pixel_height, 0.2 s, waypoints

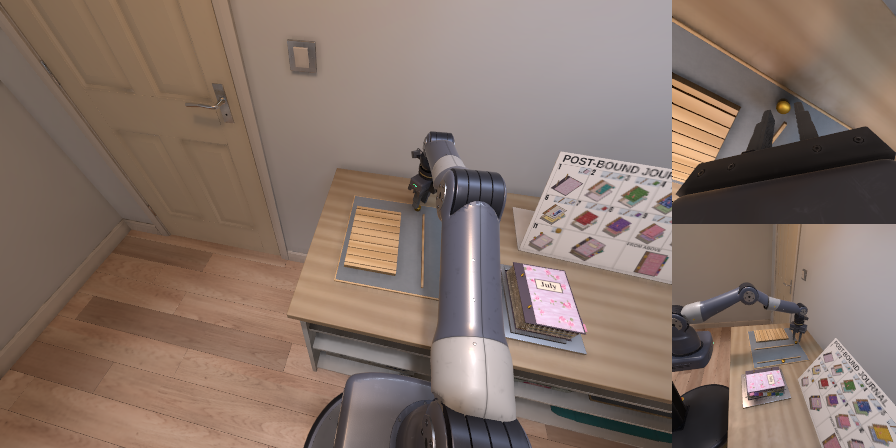R 281 686 664, 0 100 0, 80 -1 60, 31. Base. Camera 731, 0 77 64, 100 0 0

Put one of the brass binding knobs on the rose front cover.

R419201045500500500500 B500500500
